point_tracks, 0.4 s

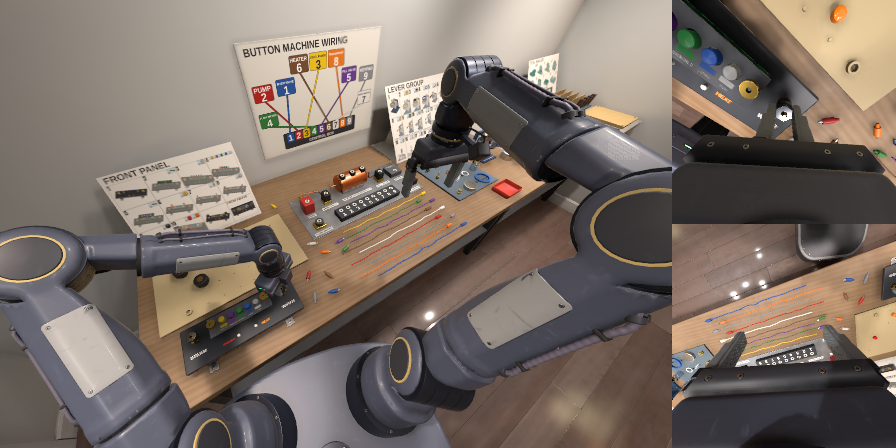R 222 -91 541, 0 66 75, -95 23 -20, 110. L -166 193 677, 0 66 76, 36 -70 61, 21. Base. Camera 704, 0 -66 -76
0: (445.6, 138.5, 0.450)
1: (449.8, 180.1, 0.554)
2: (403.0, 190.8, 0.527)
10: (271.9, 266.7, 0.587)
11: (283.6, 281.0, 0.690)
12: (276.7, 293.0, 0.665)
base: (0.000, 0.000, 0.000)

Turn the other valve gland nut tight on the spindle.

0: (445.7, 138.6, 0.450)
1: (449.9, 180.2, 0.554)
2: (403.2, 190.9, 0.527)
10: (271.9, 266.7, 0.587)
11: (283.6, 285.8, 0.679)
12: (276.9, 287.9, 0.675)
